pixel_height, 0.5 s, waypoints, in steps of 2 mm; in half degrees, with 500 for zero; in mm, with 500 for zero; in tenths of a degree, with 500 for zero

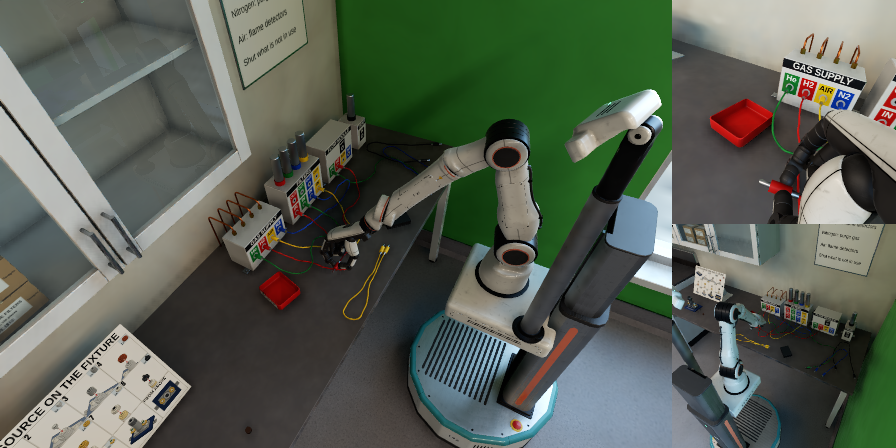R -79 1135 836, -19 92 -36, -89 0 47, 0, tips 24 52 154, 26 79 156, 9 64 89, -14 61 80, -31 59 72. Base. Camera 2049, -5 73 68, 100 7 0

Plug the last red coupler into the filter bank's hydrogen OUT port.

R333256475500513499501t506533480i507469479m500499500r500500500l501500500 B500500500
